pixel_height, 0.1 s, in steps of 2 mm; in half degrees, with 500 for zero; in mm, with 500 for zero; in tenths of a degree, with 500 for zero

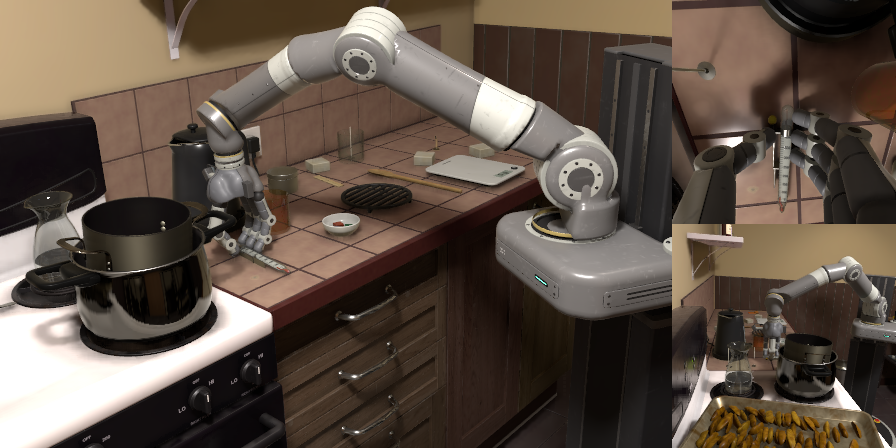R -227 635 1514, 4 100 4, 77 -6 63, 18, tips 0 -23 175, 30 19 178, 0 19 178, -30 19 178. Base. Camera 1575, -2 37 93, 100 5 0

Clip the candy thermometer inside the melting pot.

R241236476500500500485t500527488i500486495m500486495r500486495
